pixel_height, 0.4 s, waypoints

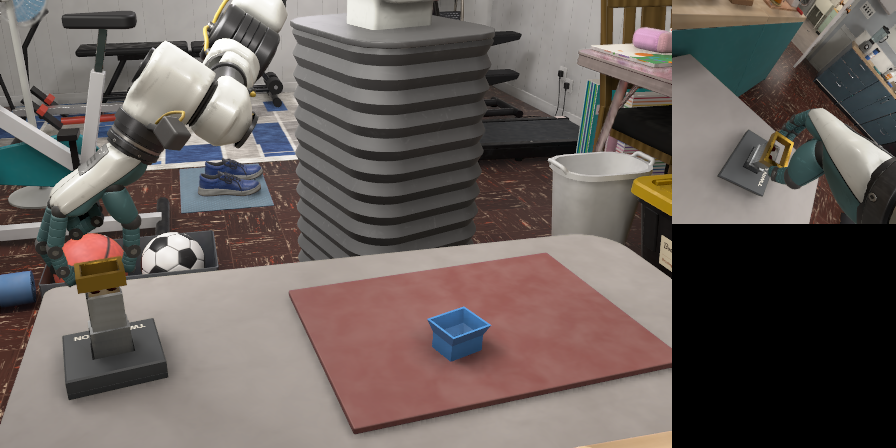R -269 355 674, 0 100 0, -93 0 -38, 46, tips 15 16 124, 23 77 126, 6 77 125, -10 43 56, -22 42 51. Base. Camera 487, 0 41 91, 100 0 0

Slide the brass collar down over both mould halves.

R099270126499500500485t502530493i499485497m499485496r500500500l500500500 B500500500
